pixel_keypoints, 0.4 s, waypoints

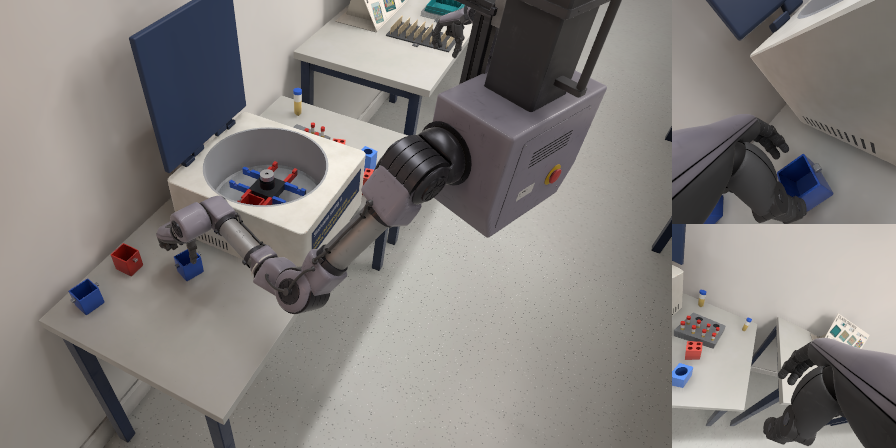R 329 -523 1633, -3 70 71, -62 -57 53, 53, tips 15 13 124, 24 81 125, 5 81 125, -11 40 66, -27 38 59. L -399 71 1451, -3 70 71, 67 54 -51, 62, tips 15 -8 125, 24 -85 125, 5 -85 126, -11 -40 66, -27 -38 59. Base. Camera 1183, 4 -70 -71

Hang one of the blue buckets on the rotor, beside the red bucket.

R616179500617244501601231499t500500500i500500500m500500500r500500500l500500500 L344502514358559515344537511t500494500i500507500m500508500r500500499l500500499 B500500500
